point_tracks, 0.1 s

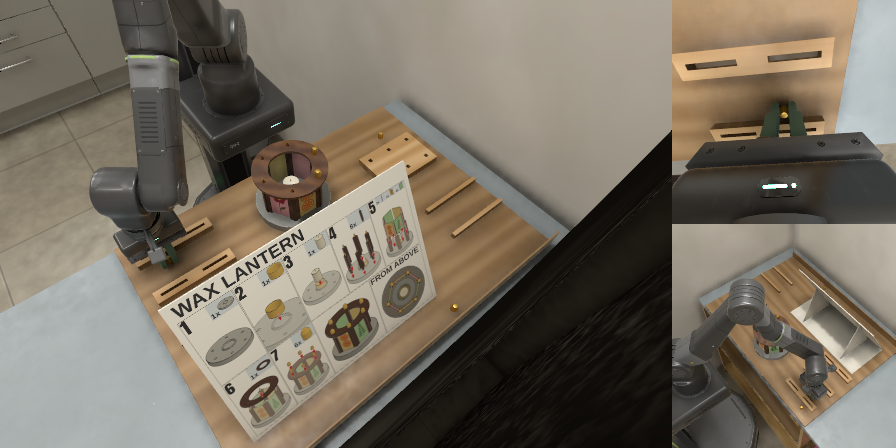R -346 73 834, -1 56 83, -79 50 -35, 12. Base. Camera 760, 1 -56 -83
0: (145.2, 226.2, 0.734)
1: (174.4, 254.3, 0.839)
2: (159.6, 262.7, 0.828)
base: (0.000, 0.000, 0.000)

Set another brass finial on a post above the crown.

0: (142.4, 218.4, 0.717)
1: (171.4, 248.8, 0.821)
2: (158.5, 256.0, 0.811)
